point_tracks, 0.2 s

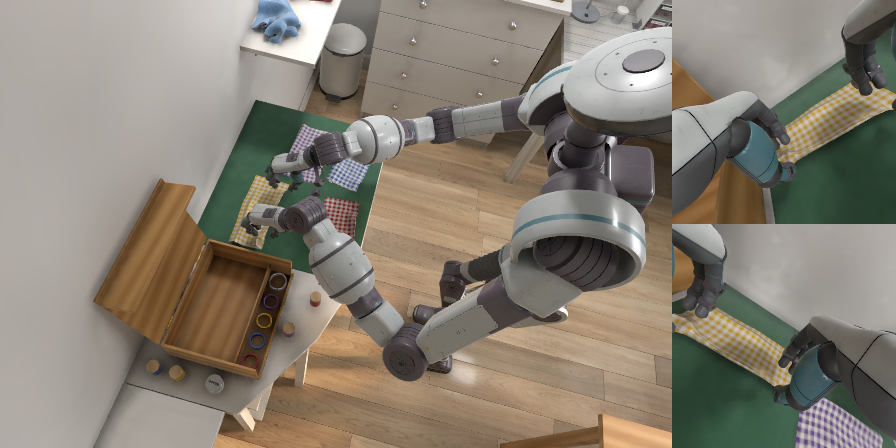R -170 -128 1514, -17 47 87, -96 -29 -3, 31, tips 21 33 153, 30 85 154, 6 83 155. L -218 21 1423, -17 45 87, 94 34 1, 31, tips 21 -32 153, 30 -83 154, 6 -84 154. Base. Camera 1328, 9 -48 -87
0: (285.7, 162.4, 1.409)
1: (290.4, 186.1, 1.514)
2: (275.5, 181.5, 1.513)
3: (0.021, 0.033, 0.153)
4: (0.030, 0.085, 0.154)
5: (0.006, 0.083, 0.155)
10: (265.5, 211.1, 1.318)
11: (271.9, 232.6, 1.423)
12: (256.1, 226.9, 1.423)
13: (0.021, -0.032, 0.153)
14: (0.030, -0.083, 0.154)
15: (0.006, -0.084, 0.154)
base: (0.000, 0.000, 0.000)

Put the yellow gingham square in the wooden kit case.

0: (285.1, 164.9, 1.419)
1: (289.2, 188.1, 1.524)
2: (275.9, 184.3, 1.523)
3: (0.021, 0.034, 0.153)
4: (0.030, 0.083, 0.154)
5: (0.006, 0.082, 0.155)
10: (264.4, 212.8, 1.330)
11: (270.3, 233.9, 1.435)
12: (256.4, 228.7, 1.435)
13: (0.021, -0.033, 0.153)
14: (0.030, -0.082, 0.154)
15: (0.006, -0.083, 0.154)
